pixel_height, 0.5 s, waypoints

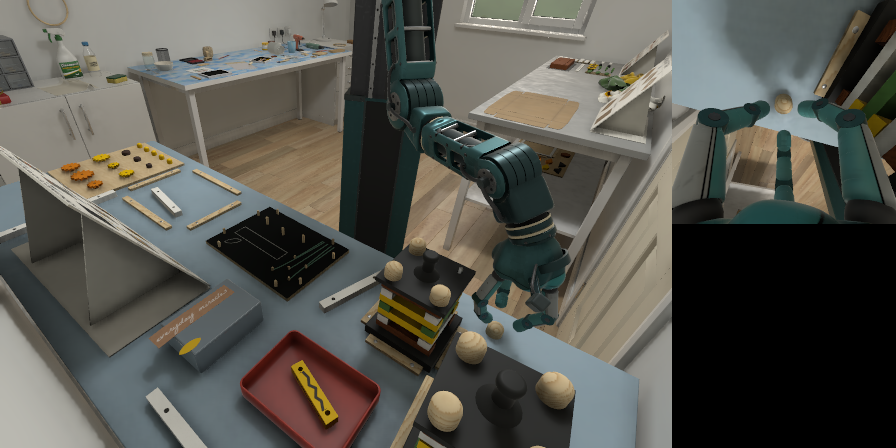R 291 446 381, -1 100 0, -67 0 75, 38, tips 0 -28 152, 23 14 152, -23 13 152. Base. Camera 501, 2 58 81, 100 -3 0

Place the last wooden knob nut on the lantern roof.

R495326017500500500499t500500500i500500500m500500500 B500500500
